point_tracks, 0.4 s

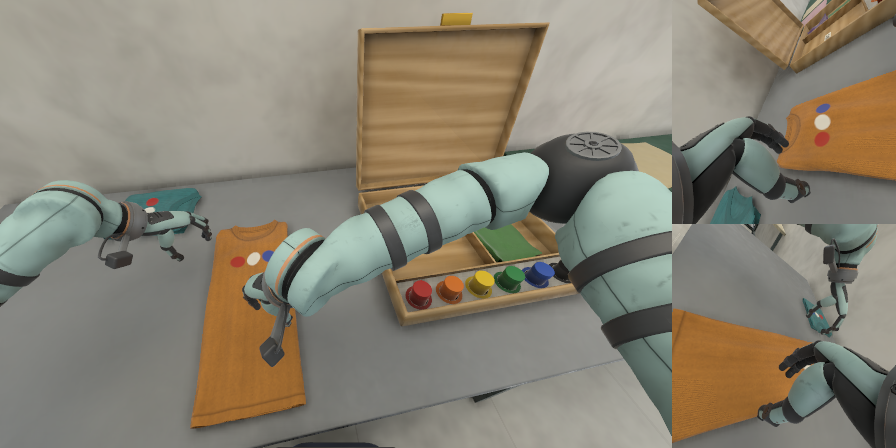R -109 149 424, 5 71 70, -84 -35 41, 51, tips 13 7 105, 18 71 106, 3 71 106. L -298 45 522, 4 66 75, -58 63 -52, 51, tips 13 -7 105, 17 -71 105, 3 -71 105. Base. Head 0 35. Camera 507, 0 -69 -72
0: (250.9, 269.8, 0.339)
1: (286.9, 321.2, 0.410)
2: (256.1, 300.6, 0.438)
3: (0.013, 0.007, 0.105)
4: (0.018, 0.071, 0.106)
5: (0.003, 0.071, 0.106)
10: (159.8, 203.7, 0.432)
11: (176.9, 256.5, 0.504)
12: (206.4, 233.7, 0.540)
13: (0.013, -0.007, 0.105)
14: (0.017, -0.071, 0.105)
15: (0.003, -0.071, 0.105)
base: (0.000, 0.000, 0.000)
head: (0.001, 0.612)

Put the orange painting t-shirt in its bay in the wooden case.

0: (266.9, 245.3, 0.369)
1: (293.2, 300.2, 0.436)
2: (270.6, 275.4, 0.472)
5: (0.003, 0.070, 0.106)
10: (160.1, 215.1, 0.411)
11: (179.0, 271.0, 0.479)
12: (204.5, 243.3, 0.522)
13: (0.013, -0.008, 0.105)
14: (0.017, -0.070, 0.105)
15: (0.004, -0.071, 0.105)
head: (0.003, 0.612)
